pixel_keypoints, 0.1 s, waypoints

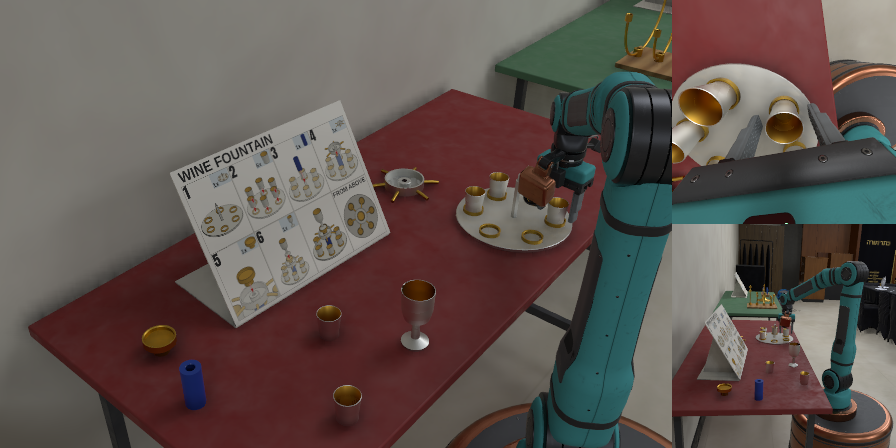R 475 -31 1575, 1 83 56, 70 39 -60, 64. Camera 899, -1 -83 -56

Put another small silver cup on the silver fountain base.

R730390492
